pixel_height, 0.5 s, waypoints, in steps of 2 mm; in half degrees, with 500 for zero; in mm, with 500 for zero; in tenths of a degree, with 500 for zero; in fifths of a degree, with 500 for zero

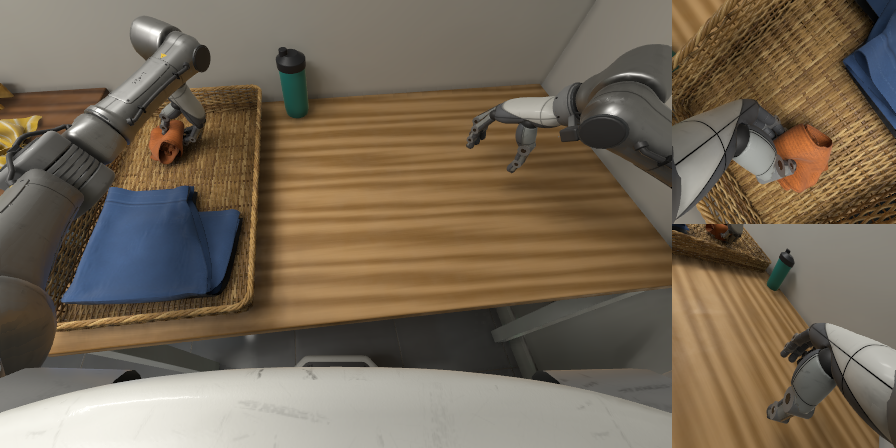R 326 437 442, 0 100 0, -58 0 81, 77, tips 11 4 134, 25 97 136, 6 98 135, -11 98 131. L -425 527 599, -70 71 -7, -71 -70 -7, 20, tips 15 -31 134, 25 -68 135, 6 -68 135, -11 -63 132. Base. Head 0 58. Camera 1361, 0 85 53, 100 0 0

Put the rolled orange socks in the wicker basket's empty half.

R491153462500500500499t500501500i500500500m500499500r500500500 L175135416500500494498t500499500i500501500m500500500r500500500 B500500500
